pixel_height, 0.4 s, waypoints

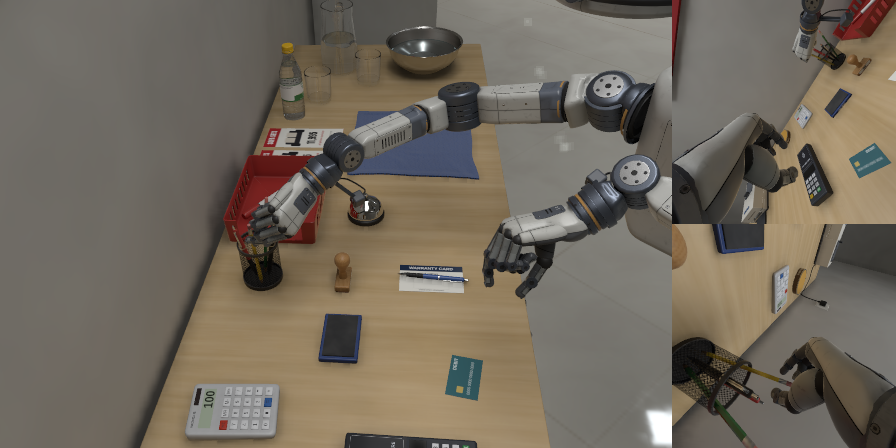R -193 731 900, -88 45 14, -9 14 -99, 13, tips 15 27 125, 15 66 125, 6 44 74, -10 40 66, -22 39 59. L 211 646 652, -33 88 -33, 94 26 -23, 19, tips 15 -23 125, 15 -70 126, 6 -44 74, -10 -40 66, -21 -39 60. Camera 888, -3 63 78, 100 5 0

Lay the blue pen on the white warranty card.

R262221182500500500499t500500500i499500500m500500501r500500500l500500500 L505282241500500500501t500500500i500500500m500500500r500500500l500500499
